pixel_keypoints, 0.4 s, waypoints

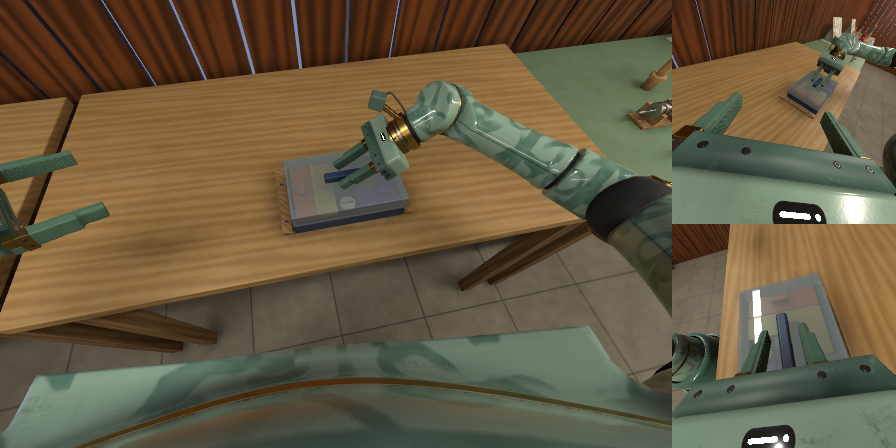R 14 -102 541, -78 42 46, -20 -87 46, 40. L -352 -54 368, 69 -45 56, 69 64 -34, 110. Base. Camera 510, 0 -47 -88

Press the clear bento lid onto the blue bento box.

R562363474511434474505398476 L126499498263484501227401498 B500500500
